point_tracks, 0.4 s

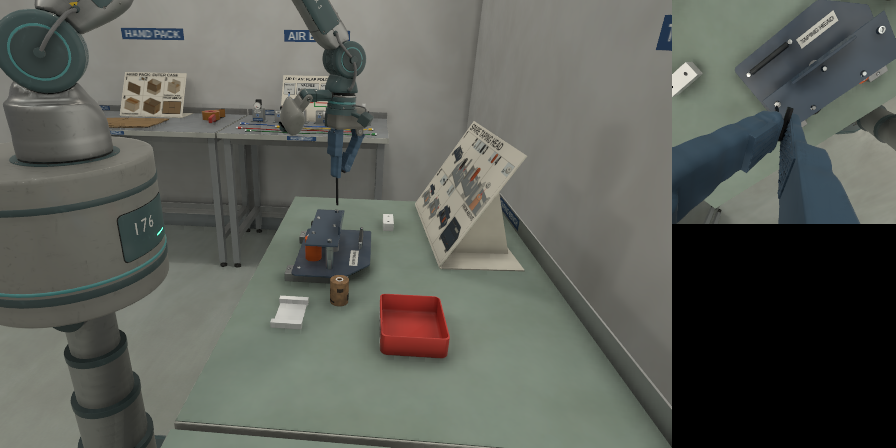R 4 -123 1044, -5 93 36, -85 15 -51, 4. Base. Camera 1324, 1 -92 -38
0: (339.7, 118.8, 1.001)
1: (341.1, 170.2, 1.050)
2: (332.6, 171.1, 1.038)
base: (0.000, 0.000, 0.000)

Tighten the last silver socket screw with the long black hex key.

0: (339.8, 121.0, 1.003)
1: (340.4, 172.3, 1.051)
2: (333.3, 173.1, 1.040)
